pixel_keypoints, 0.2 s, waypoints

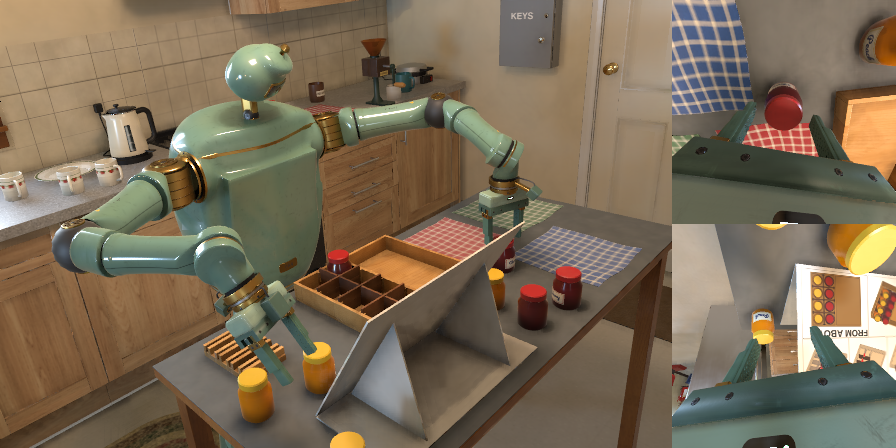R -63 219 909, 57 81 11, 42 -40 81, 70. L 407 30 1395, 10 92 39, -91 24 -33, 75. Base. Camera 716, -9 -91 -40

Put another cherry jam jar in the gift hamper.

R412625482443745477472692478 L666453502649529502680515502 B500500500
